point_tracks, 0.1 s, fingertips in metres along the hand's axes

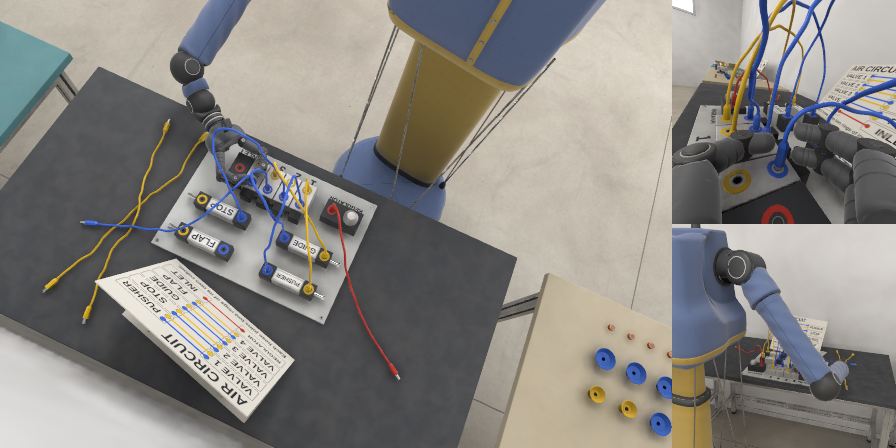R -229 -123 1253, 56 82 -10, -78 49 -39, 19, tips 0 -22 159, 15 20 160, -15 20 160. Base. Camera 1251, 10 -32 -94
0: (227.5, 142.5, 1.265)
1: (257.3, 174.6, 1.260)
2: (244.9, 181.1, 1.245)
3 thumb: (0.000, -0.022, 0.159)
4 index: (0.015, 0.020, 0.160)
5 middle: (-0.015, 0.020, 0.160)
base: (0.000, 0.000, 0.000)

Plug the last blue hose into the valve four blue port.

0: (227.7, 142.6, 1.266)
1: (256.6, 175.1, 1.260)
2: (246.1, 180.6, 1.246)
3 thumb: (0.000, -0.018, 0.159)
4 index: (0.015, 0.015, 0.160)
5 middle: (-0.015, 0.016, 0.160)
